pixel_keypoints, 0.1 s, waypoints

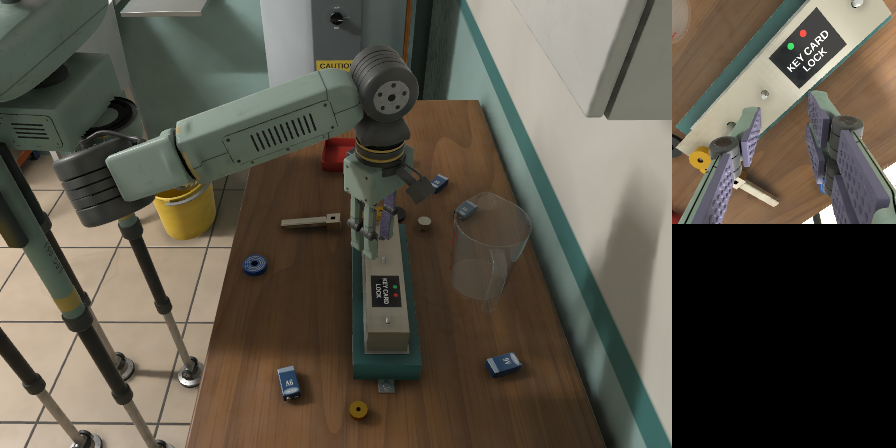R 59 16 766, 2 74 68, -72 48 -50, 36. Base. Camera 702, -2 -73 -68

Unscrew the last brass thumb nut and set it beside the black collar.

R547363579561459552527458592 B500501500
